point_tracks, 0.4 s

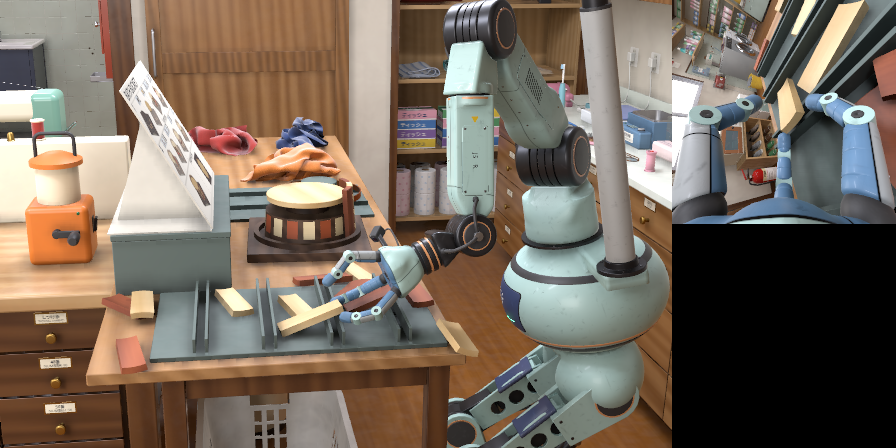R 5 126 1508, -90 43 -10, 37 86 35, 56, tips 0 -36 146, 32 18 147, -31 18 146. Base. Camera 633, 0 -95 -30
0: (401.4, 266.7, 1.520)
1: (329.3, 278.9, 1.494)
2: (346.3, 316.6, 1.521)
3: (0.000, -0.036, 0.146)
4: (0.032, 0.018, 0.147)
5: (-0.031, 0.018, 0.146)
base: (0.000, 0.000, 0.000)

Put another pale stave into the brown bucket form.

0: (401.4, 267.6, 1.520)
1: (329.3, 279.8, 1.495)
2: (346.3, 317.5, 1.522)
3: (0.000, -0.035, 0.146)
